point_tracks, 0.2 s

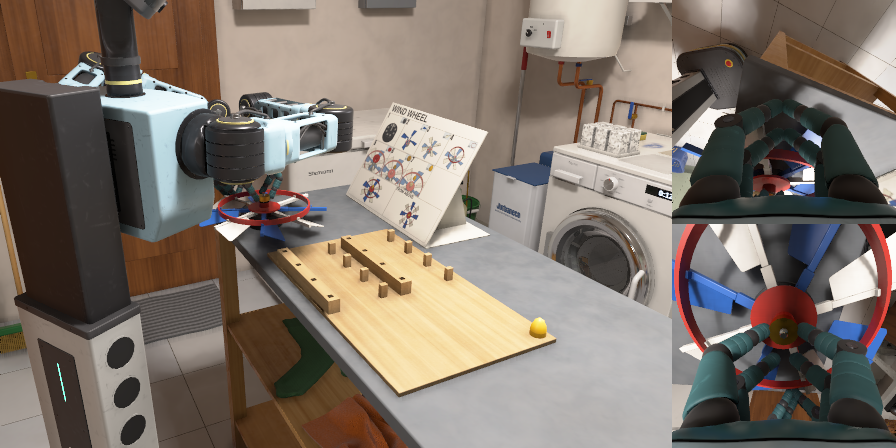R -193 -79 1462, -1 93 37, -84 19 -50, 25, tips 18 -21 131, 19 20 131, -19 14 129, -19 -12 129. L -290 -89 1579, 13 96 26, 66 -28 70, 0, tips 19 5 130, 19 -8 130, -19 -7 130, -19 7 130. Base. Camera 553, 0 -93 -37
0: (257.7, 146.4, 1.418)
1: (267.6, 190.7, 1.473)
2: (251.7, 193.6, 1.451)
3: (0.018, -0.021, 0.131)
4: (0.019, 0.020, 0.131)
5: (-0.019, 0.014, 0.129)
6: (-0.019, -0.012, 0.129)
10: (223.0, 148.0, 1.548)
11: (233.5, 190.0, 1.586)
12: (227.9, 191.7, 1.572)
13: (0.019, 0.005, 0.130)
14: (0.019, -0.008, 0.130)
15: (-0.019, -0.007, 0.130)
16: (-0.019, 0.007, 0.130)
base: (0.000, 0.000, 0.000)

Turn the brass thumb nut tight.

0: (262.3, 146.0, 1.420)
1: (270.0, 191.9, 1.463)
2: (258.9, 191.5, 1.465)
3: (0.018, -0.011, 0.128)
4: (0.019, 0.007, 0.126)
5: (-0.019, 0.007, 0.126)
6: (-0.019, -0.005, 0.126)
13: (0.019, 0.003, 0.129)
14: (0.019, -0.004, 0.129)
15: (-0.019, -0.003, 0.129)
16: (-0.019, 0.003, 0.129)
